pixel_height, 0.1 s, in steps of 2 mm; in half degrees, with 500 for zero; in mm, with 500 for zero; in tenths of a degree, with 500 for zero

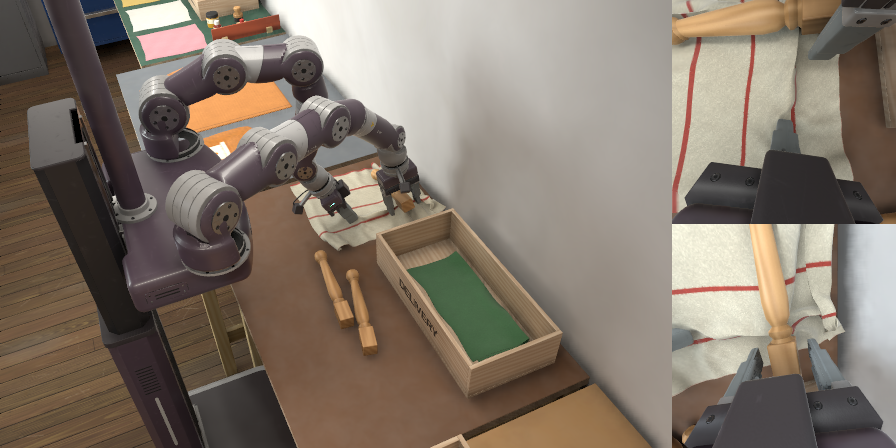R 112 1068 1276, 17 98 6, 91 -18 37, 65. L -27 1103 1271, 49 87 8, 17 0 -99, 0. Base. Camera 1923, -4 66 75, 100 6 0

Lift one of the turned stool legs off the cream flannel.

R403202427500500500491 L350216409 B500500500
